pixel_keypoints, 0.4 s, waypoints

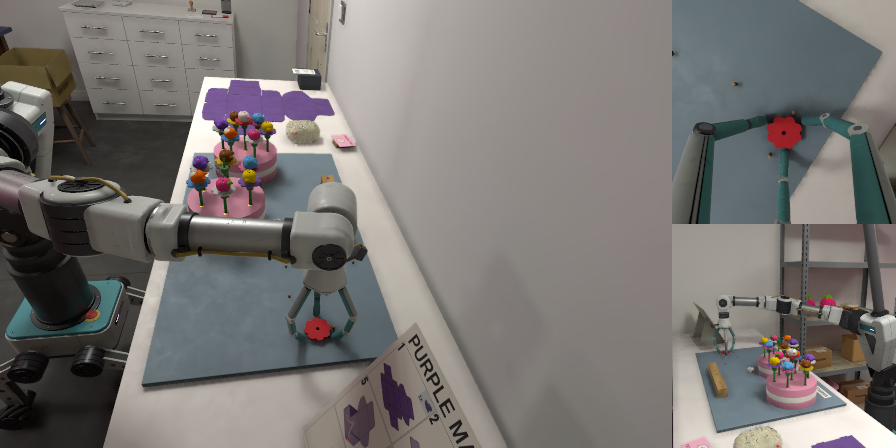R -37 210 745, -10 78 61, 12 62 -77, 61, tips 0 -37 200, 32 19 200, -32 18 200. Base. Camera 652, 11 -78 -62

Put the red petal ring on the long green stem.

R486594498480631496483678503t500505500i496497500m505497500 B500499500
